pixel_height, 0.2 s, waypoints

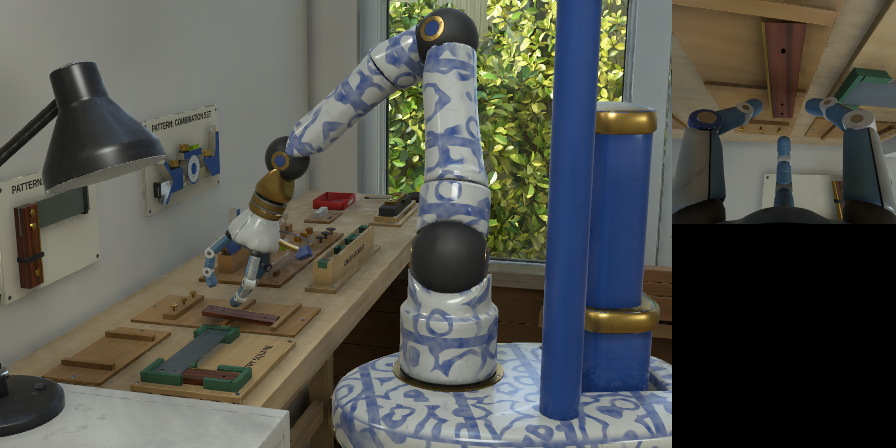R -183 468 1542, -40 91 8, -61 -20 -77, 56, tips 0 -36 147, 31 18 147, -31 18 147. Camera 533, 0 22 97, 100 1 0

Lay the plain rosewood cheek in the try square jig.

R231289063500501502501t500500500i500499500m500500500
